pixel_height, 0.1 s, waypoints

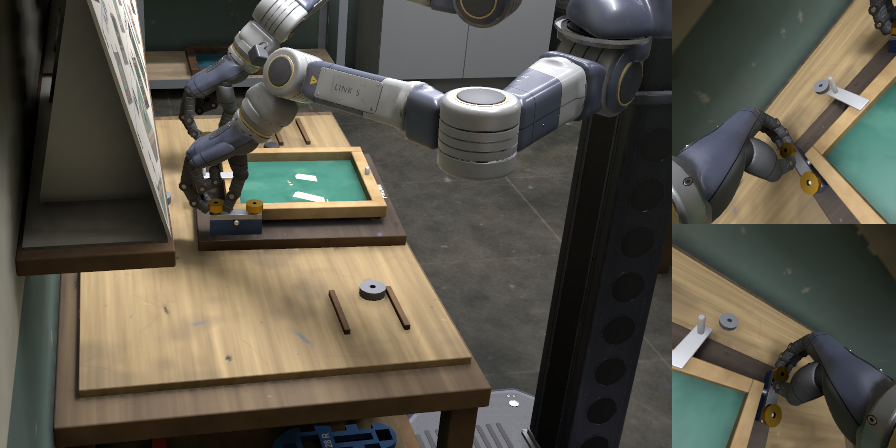R -181 649 1574, 0 100 0, -100 0 -1, 16, tips 15 31 124, 24 61 125, 6 61 125, -10 43 56, -22 42 51. L -141 647 1315, 0 100 -1, 99 0 -12, 16, tips 15 -30 124, 24 -62 125, 6 -61 125, -10 -42 56, -22 -42 51. Base. Camera 727, 2 46 89, 100 -5 0

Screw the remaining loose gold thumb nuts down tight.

R207134079500520500485t505530487i497483494m500488494r500500500l500500500 L215201080501522500485t502471488i498515495m499513494r500500500l501501501 B500500500
